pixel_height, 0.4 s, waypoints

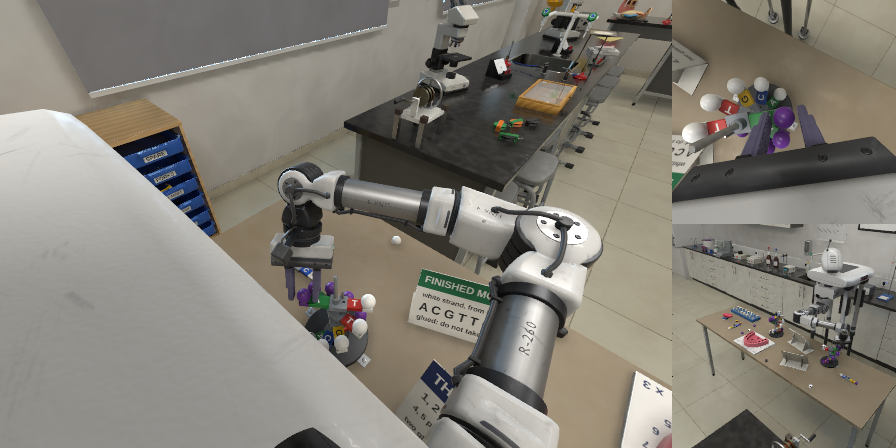R -64 500 334, -3 94 -35, -100 0 7, 37. Base. Head 44 43. Camera 660, 0 68 73, 100 0 0

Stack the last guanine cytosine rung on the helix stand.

R303288170500500500503 B500500500
